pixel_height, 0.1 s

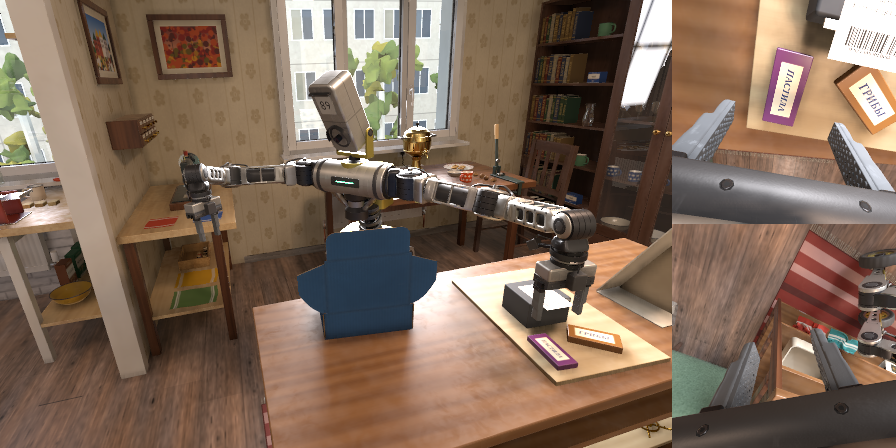R -445 473 1185, 7 100 -5, 55 0 84, 50. L 477 508 729, 0 100 0, 99 0 17, 90. Base. Camera 636, -1 36 93, 100 4 0

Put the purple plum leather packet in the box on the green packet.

R209234164 L554330076500500500500
